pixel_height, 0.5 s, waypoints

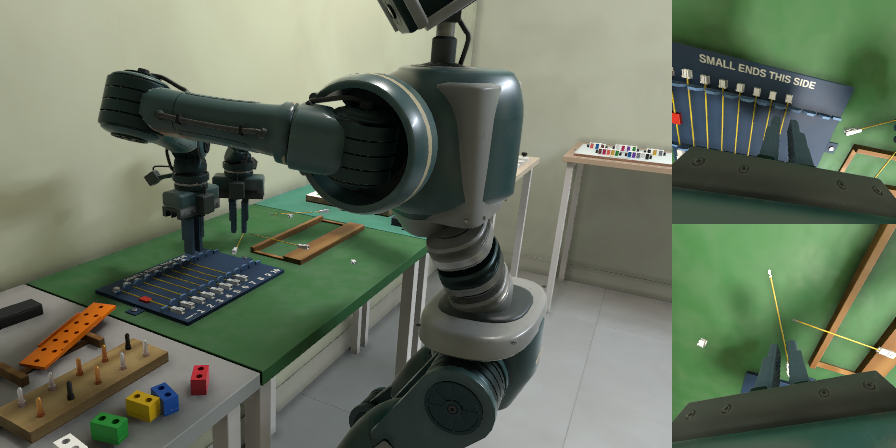R -206 404 1221, -1 100 -1, 100 1 5, 12. L -271 395 1060, 0 100 0, 49 0 87, 12. Base. Camera 446, 1 30 95, 100 -4 0

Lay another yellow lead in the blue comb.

R238225045500416500500 L198232095522500487500 B500500500
